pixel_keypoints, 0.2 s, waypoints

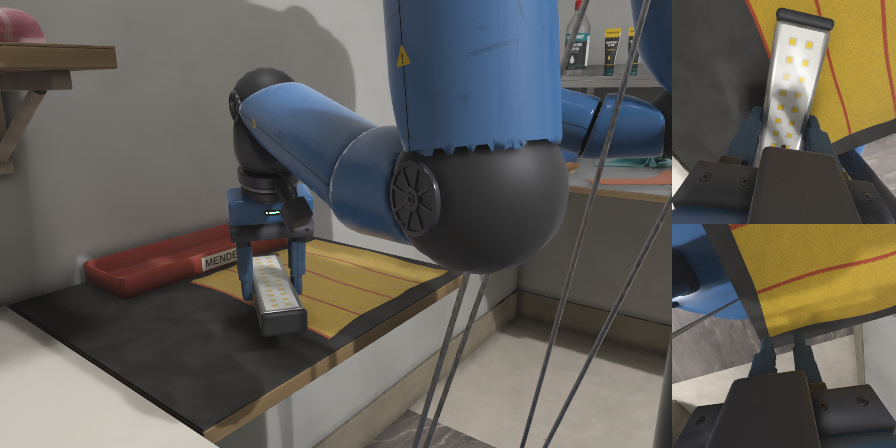R 148 14 819, 2 96 27, -67 -18 72, 24. L -80 75 657, -3 91 41, 97 -8 24, 50. Base. Camera 293, -2 -96 -26

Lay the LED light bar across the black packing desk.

R598403487607524488583516485 L442448529470577520423581537 B500500500
